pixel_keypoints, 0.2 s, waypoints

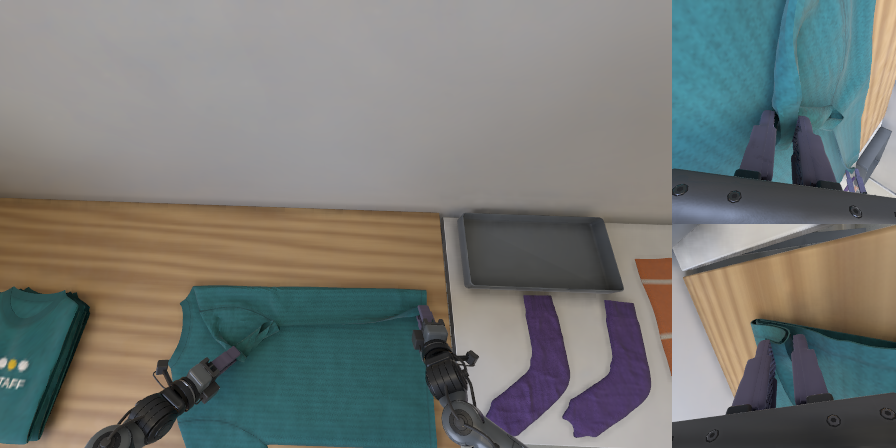R 237 245 837, 3 -40 91, -3 91 40, 20. L -271 344 797, 47 -23 85, 48 -74 -47, 20. Base. Head 2 69. Camera 899, 0 -36 -93

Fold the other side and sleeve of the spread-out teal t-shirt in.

R597690495 L354750495 B500500500
